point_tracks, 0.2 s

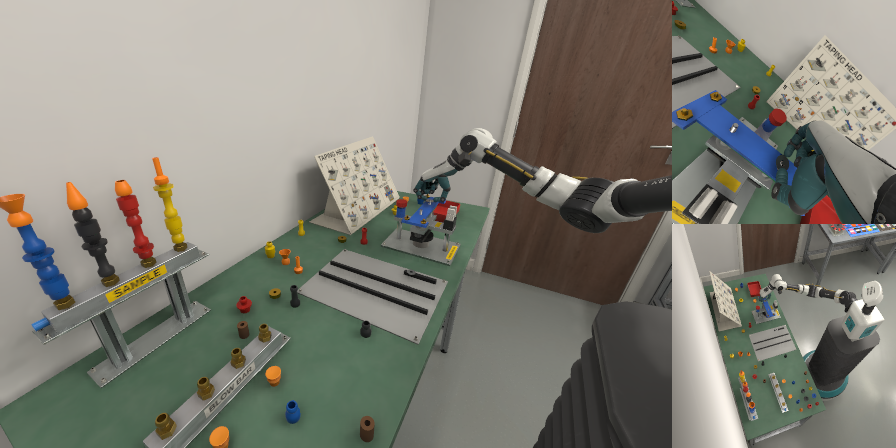R 303 -71 970, 1 90 44, -89 -19 41, 9, tips 17 30 107, 18 64 108, 6 44 67, -10 41 60, -22 40 54. Base. Camera 510, -1 -90 -44
0: (433.9, 164.4, 0.918)
1: (433.6, 201.8, 0.964)
2: (424.5, 200.4, 0.976)
3: (0.017, 0.030, 0.107)
4: (0.018, 0.064, 0.108)
5: (0.006, 0.044, 0.067)
6: (-0.010, 0.041, 0.060)
7: (-0.022, 0.040, 0.054)
base: (0.000, 0.000, 0.000)

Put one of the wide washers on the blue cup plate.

0: (433.8, 165.3, 0.920)
1: (432.8, 202.5, 0.967)
2: (425.0, 201.3, 0.977)
3: (0.017, 0.033, 0.106)
4: (0.018, 0.062, 0.107)
6: (-0.010, 0.042, 0.059)
